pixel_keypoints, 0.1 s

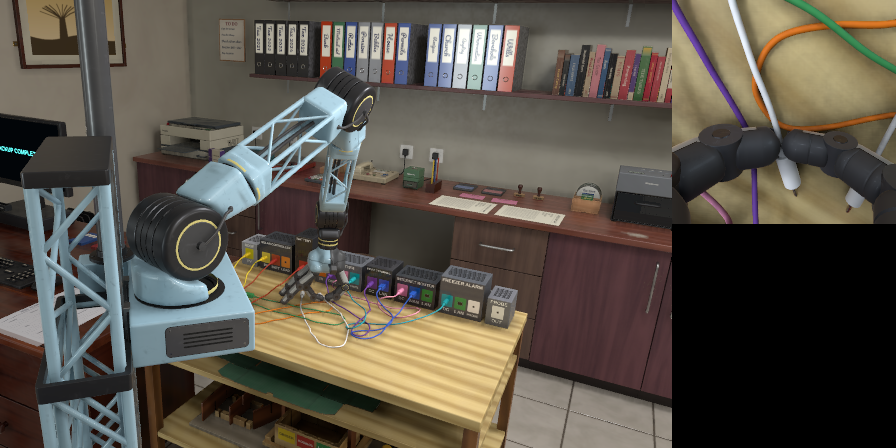R -39 235 1740, -8 95 30, -98 -2 -19, 1, tips 0 -15 158, 30 125 157, 0 9 161, -30 124 157. Base. Camera 1565, 4 -95 -31

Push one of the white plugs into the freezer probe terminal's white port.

R489559500489612499485613500t500503498i500494505m500495496r500493506
